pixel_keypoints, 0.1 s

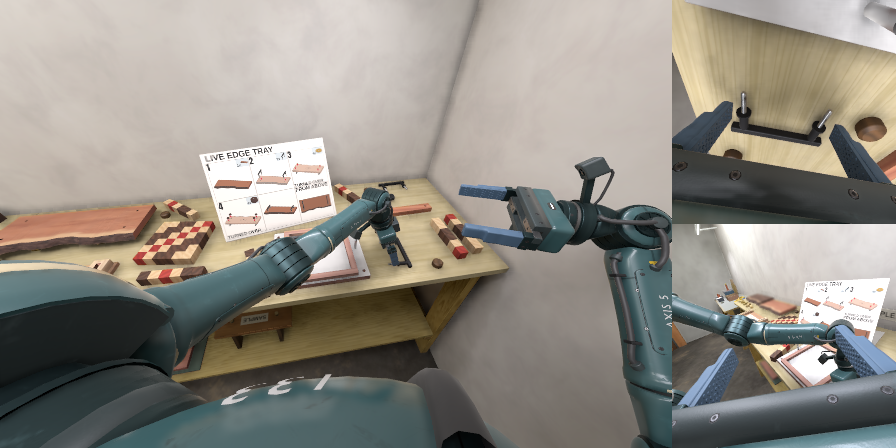R 231 -27 390, -94 -17 30, 34 -63 70, 110. L 172 77 730, 33 67 67, -15 -66 73, 110. Base. Camera 575, 0 -75 -66

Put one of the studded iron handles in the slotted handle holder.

L544499508545515507557559508 B500500500
